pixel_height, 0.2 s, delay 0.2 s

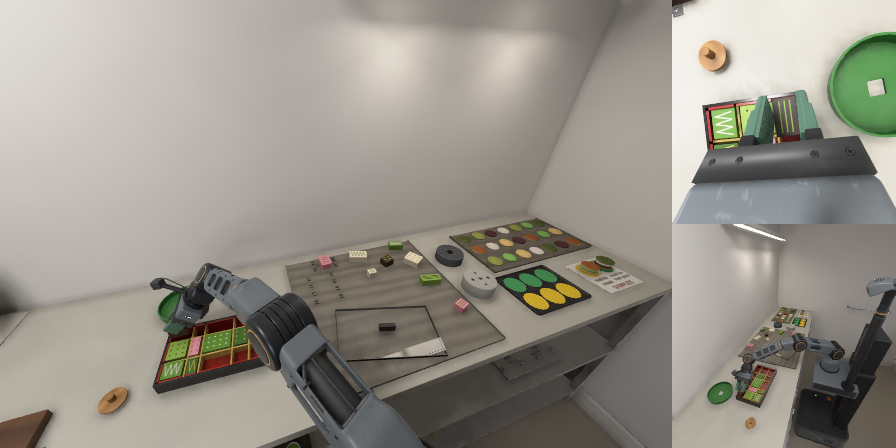R -457 607 468, -68 70 -20, -28 0 96, 30. Base. Head -18 31. Camera 691, 0 51 86, 100 0 0

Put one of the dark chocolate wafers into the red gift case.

R174323080500500500498 B500500500
